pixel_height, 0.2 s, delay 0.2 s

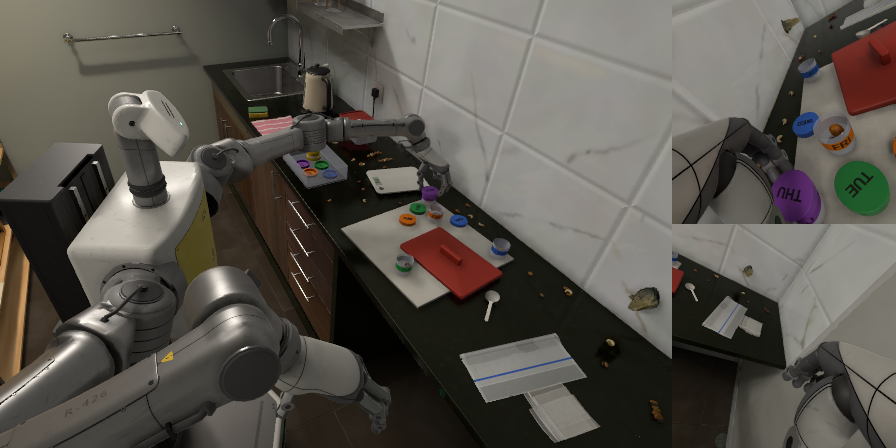R 12 539 297, 0 100 0, 100 0 0, 104, tips 9 -10 133, 25 112 135, 6 113 135, -11 113 131. L 363 796 1232, 2 100 -3, -87 3 49, 51, tips 13 -14 134, 26 -82 136, 7 -81 136, -11 -44 71. Base. Camera 855, 2 61 79, 100 -4 0

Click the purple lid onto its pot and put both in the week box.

R328404316500500500500i500500500 L430190056500500500483t502474496i499512498m500511497r500500495 B500500500
